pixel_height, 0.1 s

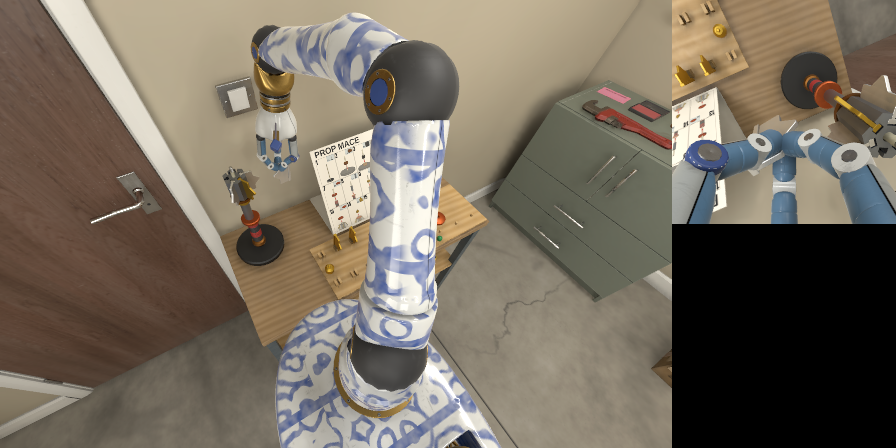R -139 491 527, -11 99 -9, -92 -7 39, 0, tips 0 -9 146, 5 3 145, -7 5 146. Base. Head -29 54. Camera 867, 0 81 58, 100 0 0

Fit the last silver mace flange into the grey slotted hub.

R265147418500535500500t500513493i487493492m515487489 B500500500 E500500
